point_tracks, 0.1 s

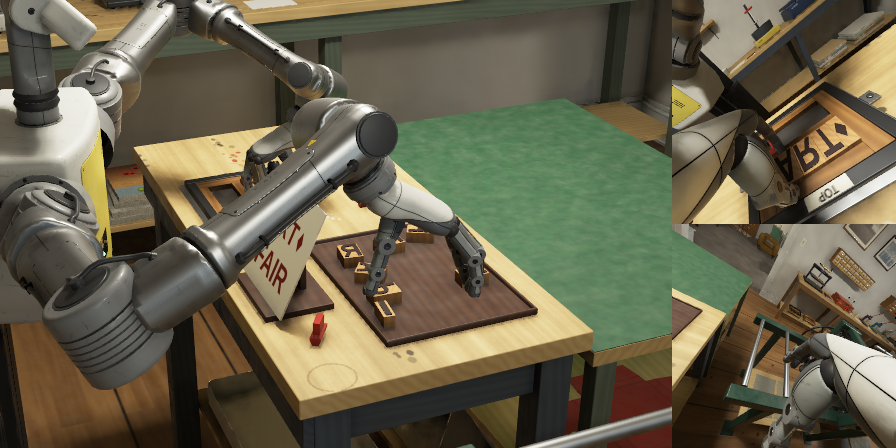R 102 70 1373, 0 90 44, 100 -4 8, 104, tips 9 -10 133, 25 112 135, 7 113 135, -11 113 131. L -130 -62 2183, 0 90 44, 93 -16 33, 31, tips 13 -18 134, 16 -83 135, 7 -48 67, -11 -46 61. Base. Camera 928, 0 -90 -44
0: (421.6, 190.5, 1.321)
1: (368.4, 282.1, 1.368)
2: (468.3, 277.6, 1.378)
3: (0.009, -0.010, 0.133)
4: (0.025, 0.112, 0.135)
5: (0.007, 0.113, 0.135)
6: (-0.011, 0.113, 0.131)
10: (266.7, 133.8, 2.130)
11: (280.8, 189.4, 2.191)
12: (255.7, 193.4, 2.174)
13: (0.013, -0.018, 0.134)
14: (0.016, -0.083, 0.135)
15: (0.007, -0.048, 0.067)
16: (-0.011, -0.046, 0.061)
base: (0.000, 0.000, 0.000)

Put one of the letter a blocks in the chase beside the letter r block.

0: (421.6, 190.3, 1.321)
1: (368.4, 281.9, 1.369)
2: (468.3, 277.4, 1.378)
10: (266.9, 133.6, 2.131)
11: (282.2, 189.0, 2.192)
12: (255.4, 193.4, 2.173)
13: (0.013, -0.014, 0.134)
14: (0.016, -0.085, 0.135)
15: (0.007, -0.048, 0.068)
